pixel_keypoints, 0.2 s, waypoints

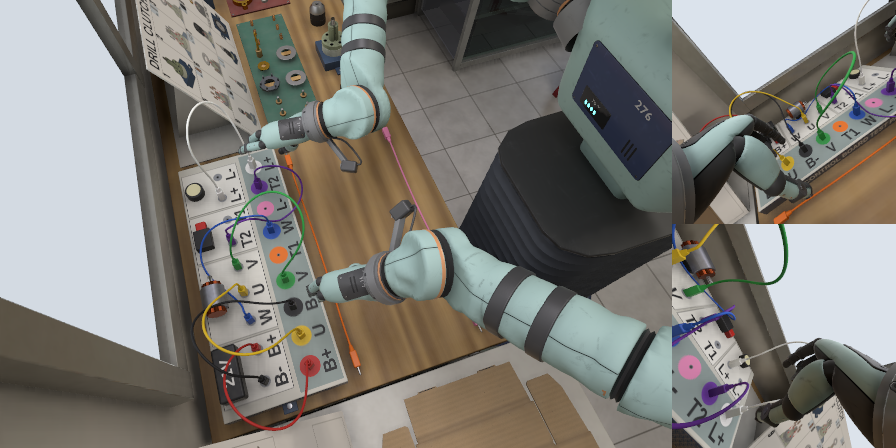R -130 -131 742, -48 12 87, -86 9 -50, 42, tips 13 2 104, 13 77 106, 6 36 63. L 0 92 625, -8 19 98, 95 -27 13, 41, tips 12 -2 105, 13 -76 105, 5 -37 63. Base. Camera 746, -3 -45 -89

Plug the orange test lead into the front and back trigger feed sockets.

R460350514453372515423375526t500500500i500500500m500500500 L516574513532591504491610503t500500500i500500500m500499500 B500500500
